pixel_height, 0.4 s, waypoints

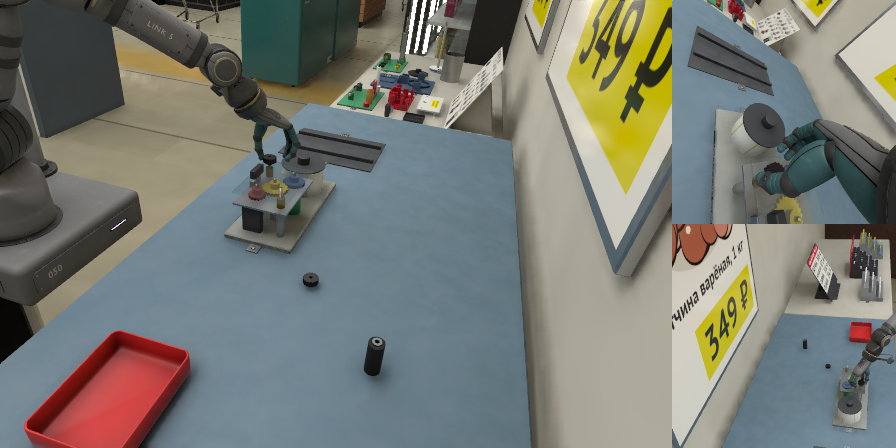R -92 406 865, 0 100 0, 91 0 42, 37, tips 22 15 104, 18 65 105, 3 64 105. Base. Camera 528, 5 55 84, 100 -9 0

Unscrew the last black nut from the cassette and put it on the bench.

R268155122500500500503t491498501i500500500m500499500 B500500500
